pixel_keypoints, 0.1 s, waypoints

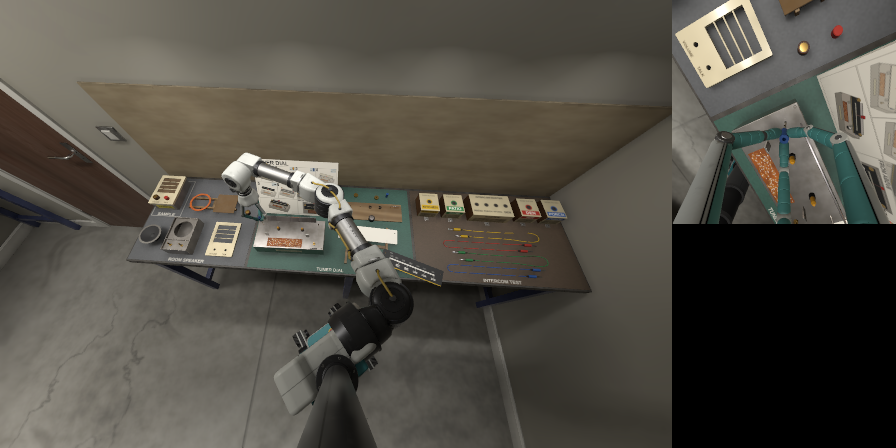R -366 -29 1073, 0 51 86, 85 -46 27, 8, tips 0 -10 199, 9 6 199, -9 5 199. Base. Head -35 62. Camera 1080, 0 -46 -89

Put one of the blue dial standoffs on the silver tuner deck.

R415469504422491505425489501t500511497i485491493m515491494 B500500500 E501500
